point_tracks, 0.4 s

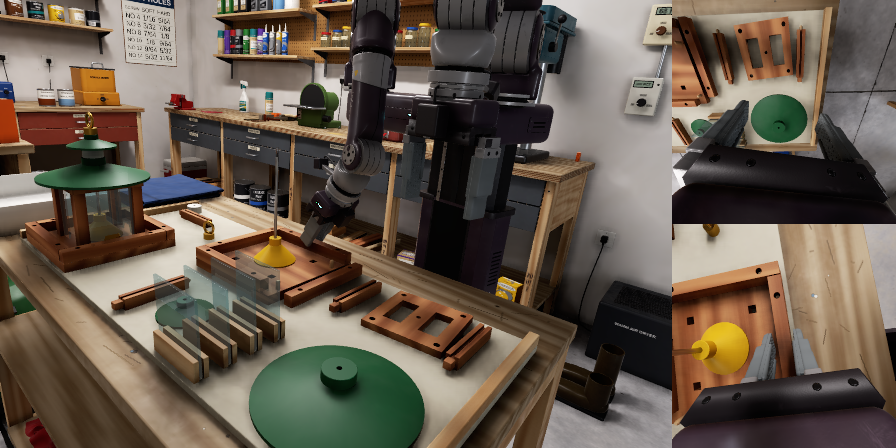R -49 27 928, -45 68 58, 66 -19 73, 27. L 133 -33 547, -7 95 31, 59 29 -75, 94. Base. Camera 1175, 7 -95 -31
0: (337.4, 195.7, 0.858)
1: (304.5, 237.8, 0.911)
2: (319.7, 233.2, 0.945)
10: (453.7, 99.0, 0.510)
11: (477.1, 208.8, 0.504)
12: (407.3, 187.0, 0.590)
base: (0.000, 0.000, 0.000)

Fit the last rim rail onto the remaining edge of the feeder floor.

0: (315.4, 169.9, 0.866)
1: (288.1, 217.7, 0.913)
2: (304.3, 214.2, 0.947)
10: (453.7, 98.9, 0.510)
11: (477.2, 208.6, 0.504)
12: (407.4, 186.9, 0.590)
